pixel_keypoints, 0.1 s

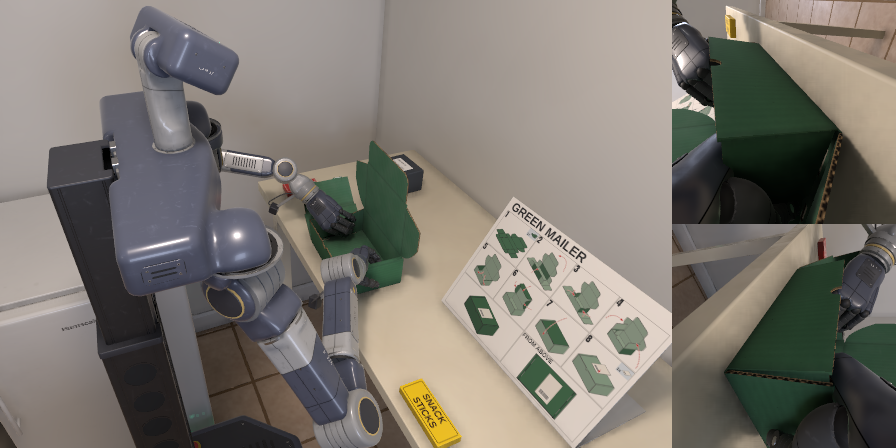R 90 138 1262, 63 45 63, -35 -56 75, 10, tips 15 34 123, 20 60 124, 4 59 124, -13 59 122, -27 61 109. L 26 20 1431, 66 41 63, -32 -60 73, 0, tips 15 -40 123, 22 -53 126, 2 -50 124, -12 -48 122, -28 -49 110. Base. Camera 881, 2 -81 -59

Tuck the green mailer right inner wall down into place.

R508557498538588506535580499t505535481i500485494m501493497r500499500l500500500 L479488510507509510510517506t505463478i496526487m502508496r501504497l500500500 B500500500
